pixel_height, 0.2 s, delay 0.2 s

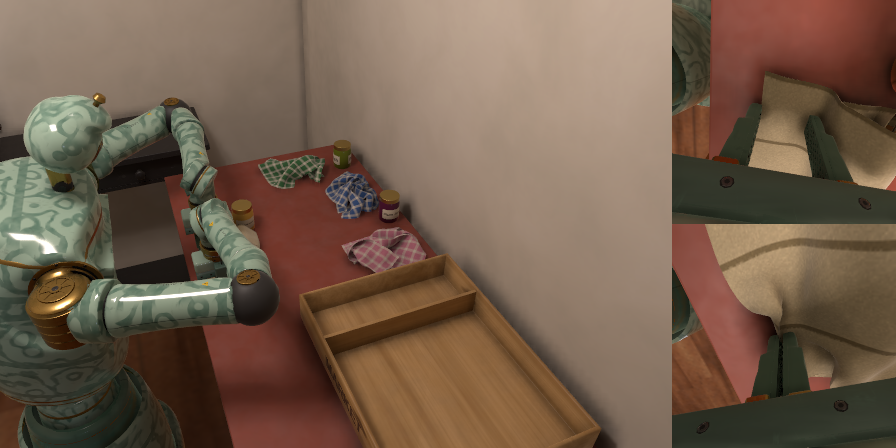R -263 892 930, 1 100 0, 93 -1 36, 2. L -323 891 1091, 0 100 0, 94 0 35, 42. Base. Camera 906, 0 60 80, 100 1 0

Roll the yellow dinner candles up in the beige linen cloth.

R225292012500500500501 L211248011500500500500 B500500500
